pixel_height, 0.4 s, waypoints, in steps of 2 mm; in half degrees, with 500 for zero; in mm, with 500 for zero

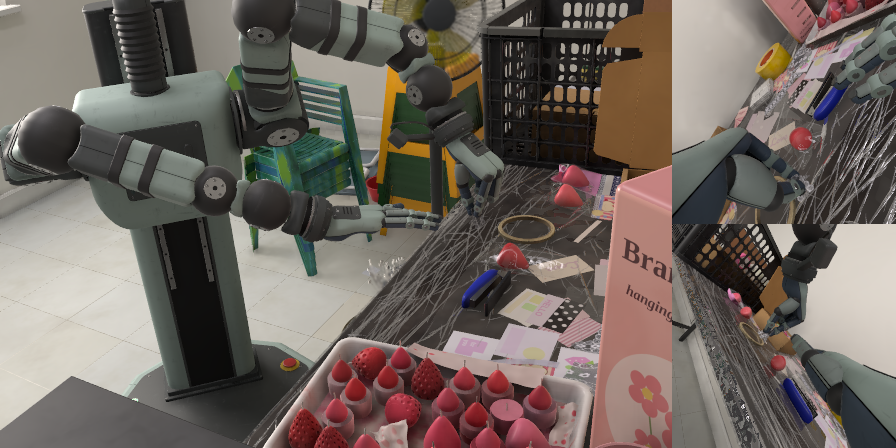R 31 526 913, 45 89 10, 89 -46 4, 24, tips 47 87 62, 22 118 85, 4 129 85, -15 122 82. L 175 502 981, 1 100 0, -71 1 70, 0, tips 12 -28 105, 14 -40 104, 5 -38 53, -9 -36 47. Camera 1336, -4 46 89, 100 9 0

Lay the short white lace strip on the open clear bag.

R387252405500500500499t500500501i500502497m500500500r500500500 L479204422500500500501t502484494i503515493m500500500r500500500
